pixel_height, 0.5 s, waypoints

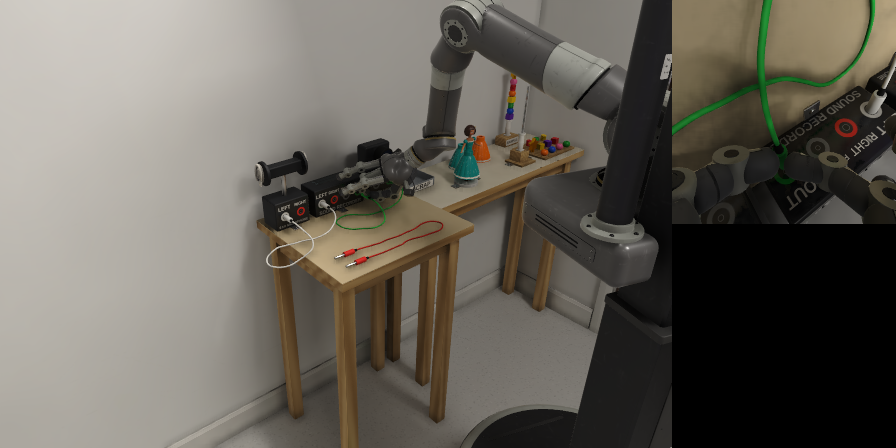R 67 659 1411, -69 69 23, -71 -59 -38, 3, tips 0 -16 160, 30 95 177, 0 10 160, -30 95 176. Camera 703, -2 47 88, 100 4 0

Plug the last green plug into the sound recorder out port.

R364192045494505495497t500526478i500500500m500470479
